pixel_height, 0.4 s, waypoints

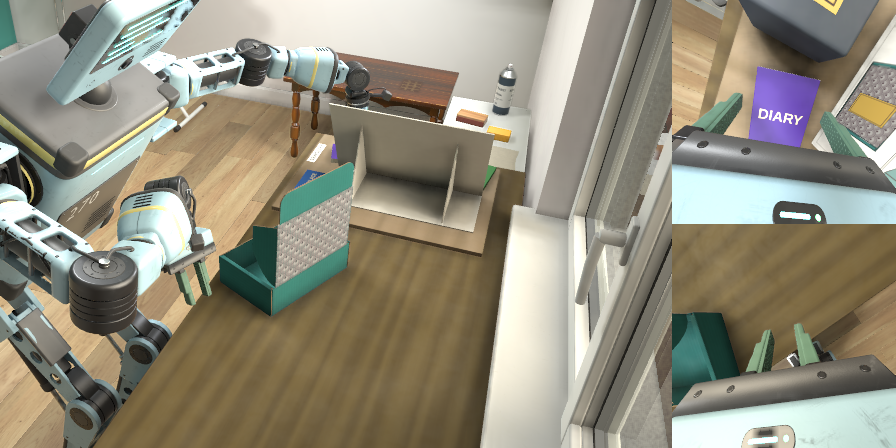R -213 893 1045, 26 94 -22, -66 1 -75, 30. L 144 937 1829, 20 98 -1, -6 0 -100, 110. Base. Camera 1002, 4 56 83, 100 -7 0

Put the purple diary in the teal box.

R197293110 L360152028500499500500 B500500500
